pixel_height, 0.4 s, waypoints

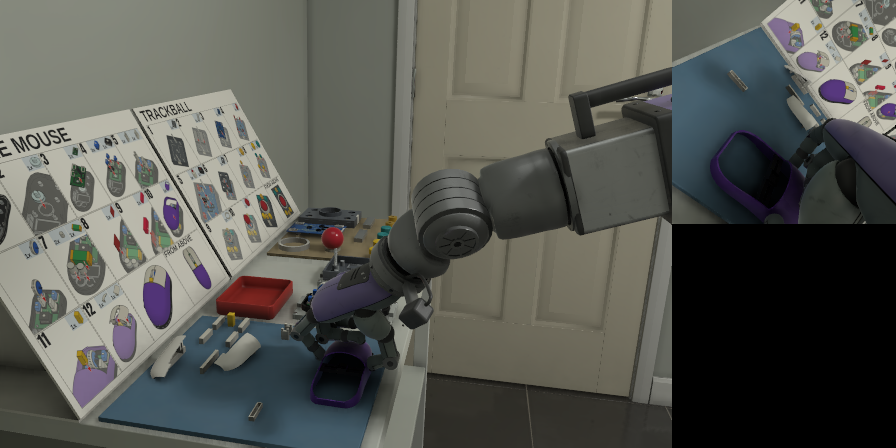R 14 354 627, 8 96 25, -95 0 32, 24, tips 15 17 108, 16 78 109, 7 34 82, -9 30 75, -17 31 65. Base. Camera 371, 0 29 96, 100 -1 0

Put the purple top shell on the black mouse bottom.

R346348035500509500483t502513497i502488496m500498493r500498494l501499495 B500500500
